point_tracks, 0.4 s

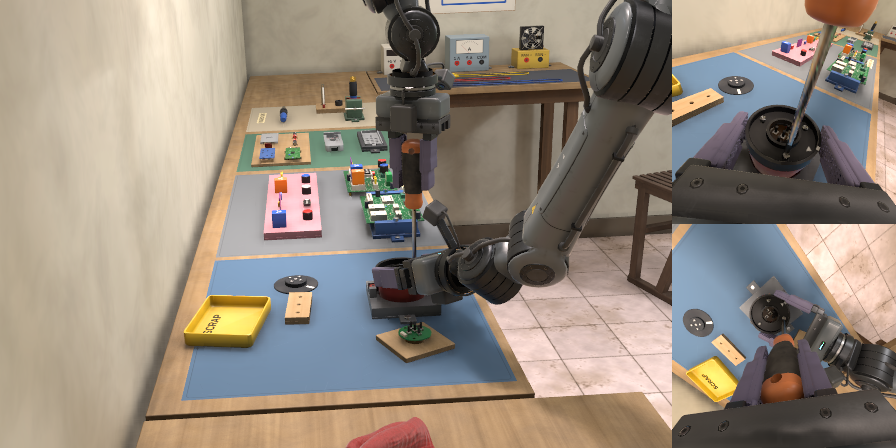R 112 -65 1184, 4 95 32, 90 11 -43, 33. L 105 70 1248, -47 4 88, 86 -20 46, 81. Base. Camera 544, -4 -94 -33
0: (411.7, 95.3, 1.146)
1: (395.5, 176.7, 1.196)
2: (429.9, 179.7, 1.173)
10: (450.6, 269.5, 1.142)
11: (430.7, 261.4, 1.272)
12: (376.2, 276.6, 1.225)
base: (0.000, 0.000, 0.000)

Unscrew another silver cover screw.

0: (413.0, 94.9, 1.147)
1: (404.6, 175.1, 1.201)
2: (421.9, 180.7, 1.169)
10: (450.6, 269.5, 1.142)
11: (428.4, 261.9, 1.270)
12: (378.7, 275.9, 1.227)
